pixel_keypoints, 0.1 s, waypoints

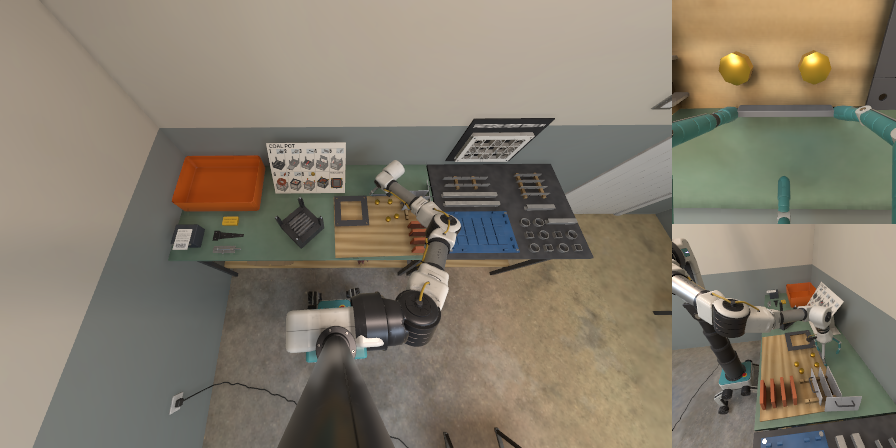R 269 -208 1330, 0 13 99, -87 -48 7, 113, tips 0 -65 199, 59 35 199, -48 28 200. Base. Camera 1975, 0 -39 -92

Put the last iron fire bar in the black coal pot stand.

R549432477554449480536436478t500513500i483484500m509495500 B500499500
